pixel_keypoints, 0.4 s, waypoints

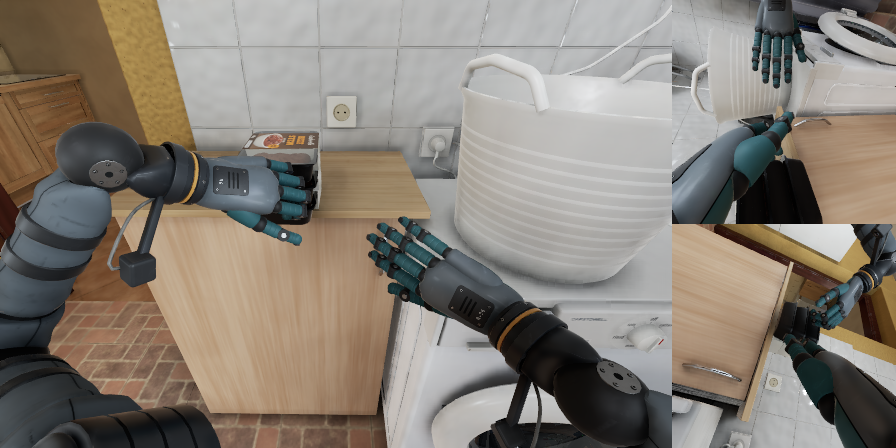R 154 58 434, 21 -33 92, -94 -32 10, 29, tips 55 104 74, 27 143 97, 4 153 102, -18 145 97, -40 123 85. L -108 -15 458, -1 21 98, -100 9 -3, 0, tips 65 -96 80, 23 -80 105, 5 -84 111, -13 -79 106, -31 -69 91. Camera 301, 0 -84 -55

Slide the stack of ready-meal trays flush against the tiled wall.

R617629500617563501588548500t500500500i500500500m501499501l500500500 L411498552429515542440516540t499499500i500500500m500501500r500500500l500500499
